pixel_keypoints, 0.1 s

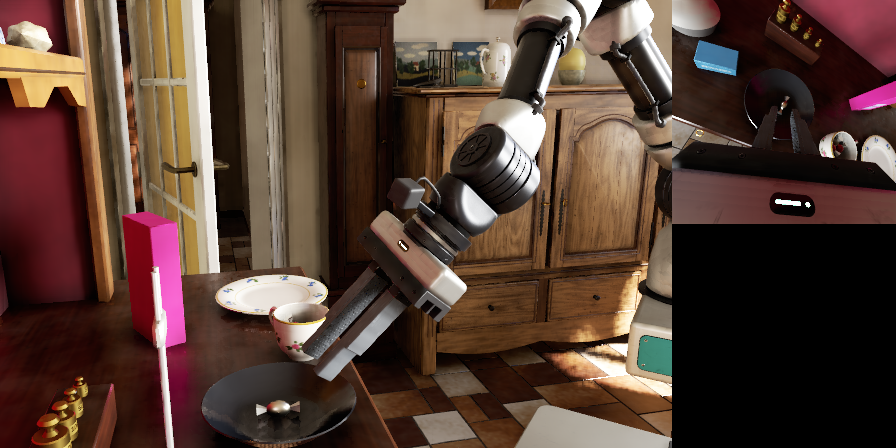R -15 146 657, -66 74 11, -41 -49 77, 25. Camera 372, -1 -97 -24

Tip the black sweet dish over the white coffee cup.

R572574498508712504487668493
